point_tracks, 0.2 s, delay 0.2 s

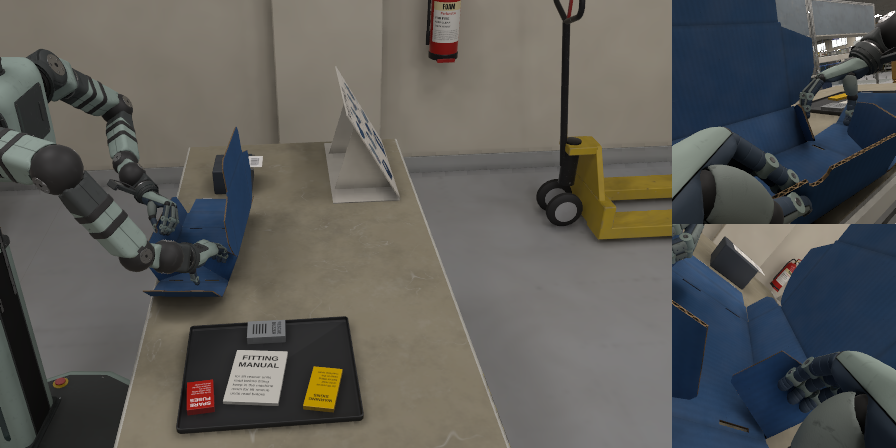R -299 103 1662, 7 62 78, 48 -71 52, 62, tips 13 2 104, 18 77 105, 3 76 105, -11 77 102. L -440 18 1810, 8 95 -30, -92 19 33, 0, tips 14 -33 104, 18 -42 105, 7 -43 104, -10 -42 100. Base. Camera 975, -1 -86 -50
0: (194.0, 236.2, 1.568)
1: (195.1, 281.0, 1.640)
2: (215.5, 254.8, 1.683)
3: (0.013, 0.002, 0.104)
4: (0.018, 0.077, 0.105)
5: (0.003, 0.076, 0.105)
6: (-0.011, 0.077, 0.102)
10: (159.9, 185.4, 1.846)
11: (157.0, 230.7, 1.813)
12: (163.7, 229.2, 1.807)
13: (0.014, -0.033, 0.104)
14: (0.018, -0.042, 0.105)
15: (0.007, -0.043, 0.104)
16: (-0.010, -0.042, 0.100)
base: (0.000, 0.000, 0.000)

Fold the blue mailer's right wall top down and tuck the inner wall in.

0: (197.3, 233.4, 1.577)
1: (197.0, 278.9, 1.647)
2: (217.8, 253.1, 1.692)
5: (0.004, 0.078, 0.105)
10: (160.3, 188.2, 1.847)
11: (157.4, 233.7, 1.816)
12: (164.1, 232.4, 1.809)
13: (0.018, -0.071, 0.079)
14: (0.015, -0.019, 0.092)
15: (0.004, -0.034, 0.098)
16: (-0.010, -0.041, 0.100)
